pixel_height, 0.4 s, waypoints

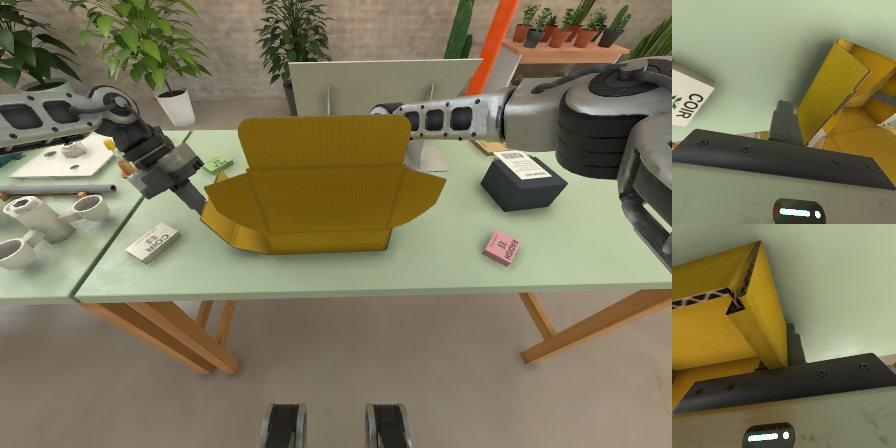R 98 408 371, 1 95 -32, 100 0 5, 9. L -264 357 358, 44 88 -17, 90 -42 14, 0. Base. Head 0 48. Camera 427, 0 74 67, 100 0 0

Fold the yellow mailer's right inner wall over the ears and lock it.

R379225011498498500495 L229210069502495474515 B500500500 E500500
